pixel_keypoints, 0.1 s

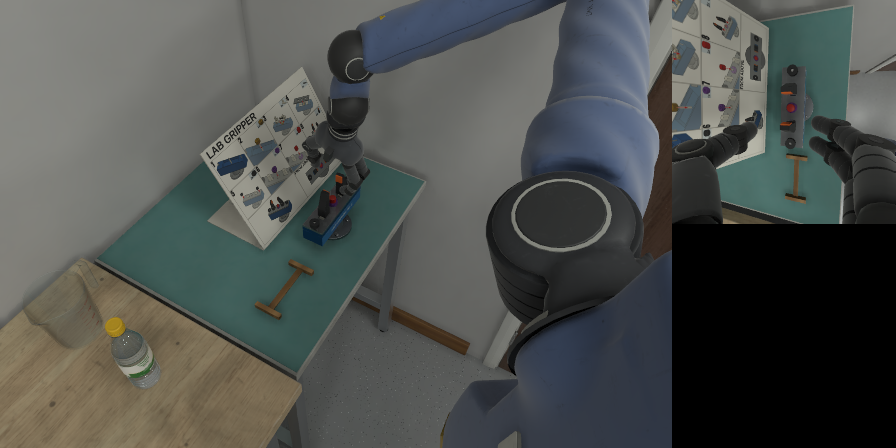R -9 -120 1203, -12 39 91, 81 57 -13, 70, tips 0 -47 177, 15 45 178, -15 46 178. Base. Camera 1071, 0 -65 -76

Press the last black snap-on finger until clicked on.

R508363452484390458518427455t500500500i500500500m500500500 B500500500
